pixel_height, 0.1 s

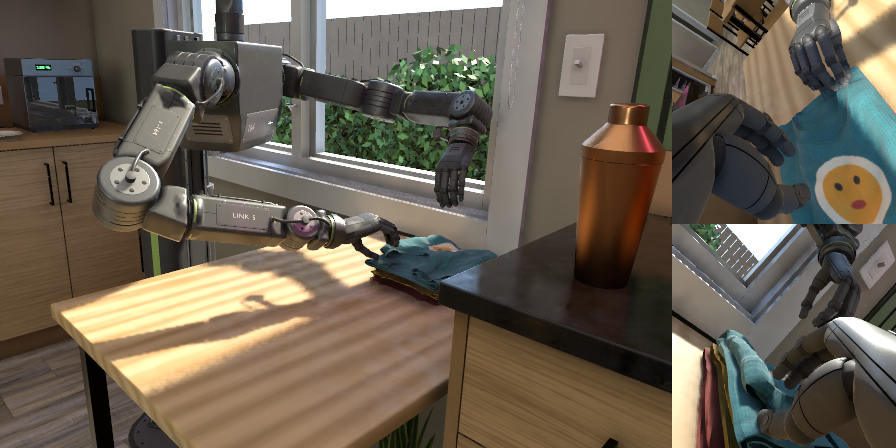R 99 348 1014, 60 74 29, 67 -67 32, 27, tips 12 19 104, 18 59 105, 3 59 105, -11 60 103, -23 62 92. L 237 259 1060, 9 99 -10, 60 3 80, 25, tips 13 -21 104, 18 -58 105, 3 -58 105, -11 -59 102, -23 -60 92. Base. Camera 421, 1 28 96, 100 -2 0

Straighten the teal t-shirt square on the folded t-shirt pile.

R383248069500500500501t500500500m500501500l500500500 L448199161500500500501t500500500i500500501m500500500r500500500l500500500 B500500500
